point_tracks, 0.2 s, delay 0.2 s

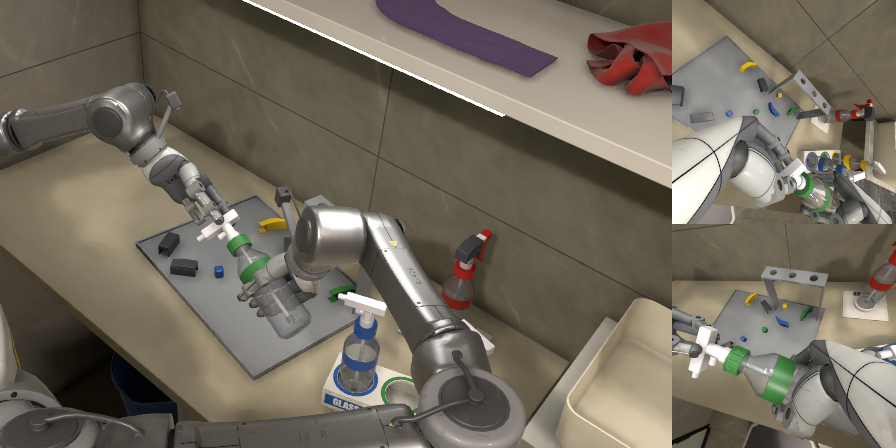R -132 112 1089, -81 47 35, 46 15 88, 14, tips 16 35 131, 24 70 132, 6 60 132, -11 67 130. L -186 -7 1133, 59 72 -37, -25 -27 -93, 10, tips 16 -36 134, 25 -63 136, 7 -61 135, -11 -47 60. Base. Camera 976, 10 -77 -63
0: (311.9, 260.3, 1.047)
1: (243.8, 294.2, 1.074)
2: (256.0, 295.5, 1.104)
3: (0.016, 0.035, 0.131)
4: (0.024, 0.070, 0.132)
5: (0.006, 0.060, 0.132)
6: (-0.011, 0.067, 0.130)
10: (182.1, 168.1, 1.177)
11: (216.3, 216.3, 1.119)
12: (223.8, 221.5, 1.147)
13: (0.016, -0.036, 0.134)
14: (0.025, -0.063, 0.136)
15: (0.007, -0.061, 0.135)
16: (-0.011, -0.047, 0.060)
base: (0.000, 0.000, 0.000)

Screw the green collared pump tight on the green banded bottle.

0: (312.4, 260.6, 1.048)
1: (246.6, 294.4, 1.080)
2: (253.8, 295.3, 1.097)
3: (0.021, 0.081, 0.105)
4: (0.022, 0.045, 0.124)
5: (0.005, 0.048, 0.127)
6: (-0.011, 0.061, 0.128)
10: (181.8, 168.8, 1.177)
11: (216.8, 218.1, 1.123)
12: (222.6, 220.8, 1.141)
13: (0.015, -0.068, 0.121)
14: (0.023, -0.047, 0.129)
15: (0.005, -0.046, 0.128)
